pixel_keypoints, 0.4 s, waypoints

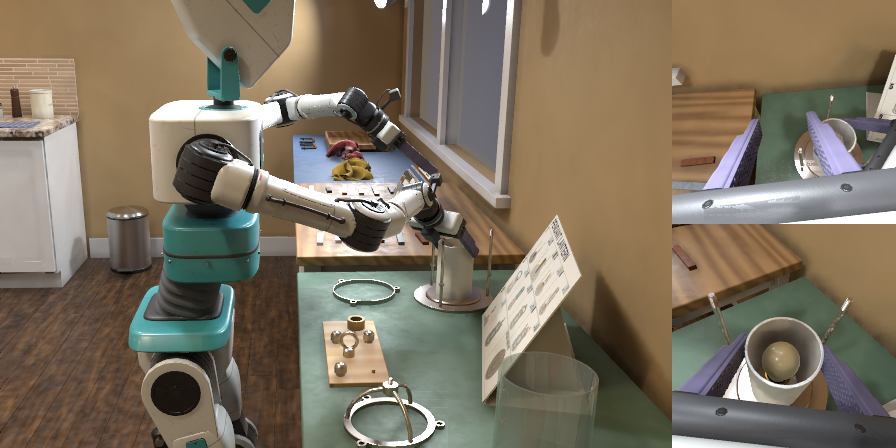R 303 60 1819, 47 46 75, 78 18 -60, 90. L 236 -144 1855, 75 59 29, 15 27 -95, 59. Base. Camera 682, 1 -96 -27

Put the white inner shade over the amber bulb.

R601502500598528502640541498 L557371500595419500586410500 B500500500
